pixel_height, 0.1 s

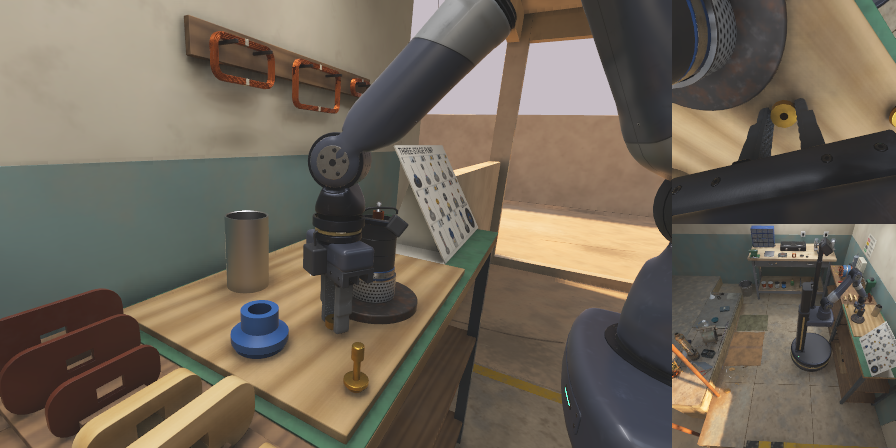R 9 254 447, 1 100 0, 48 0 -88, 27. Base. Camera 281, 1 25 97, 100 -4 0

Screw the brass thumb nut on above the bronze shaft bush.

R334310039500500500490 B500500500
